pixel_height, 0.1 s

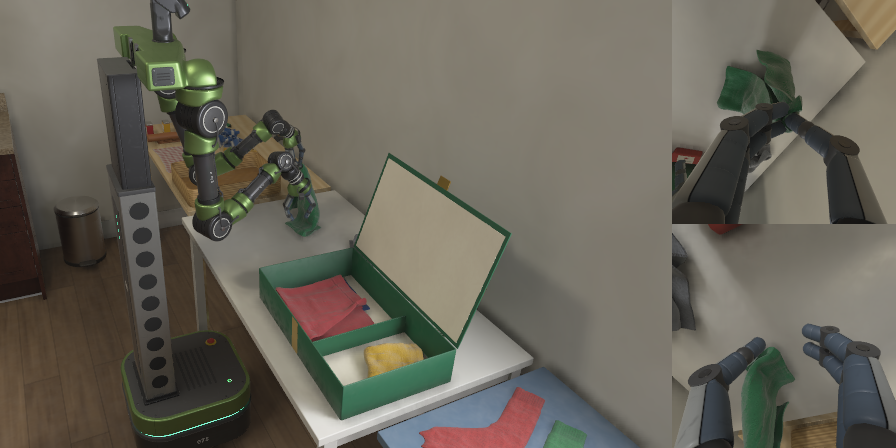R -94 1030 1990, 0 100 0, -97 0 -24, 40, tips 0 -29 145, 12 28 147, -12 29 147. L -113 938 2283, 25 96 9, 54 -22 82, 0, tips 0 10 144, 12 -3 147, -12 -3 146. Base. Camera 1185, 2 47 88, 100 -5 0

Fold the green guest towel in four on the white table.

R297214147500498500499t500499500i500500499m500500500 L298164230501504504500t500472483i500524486m500521488 B500500500
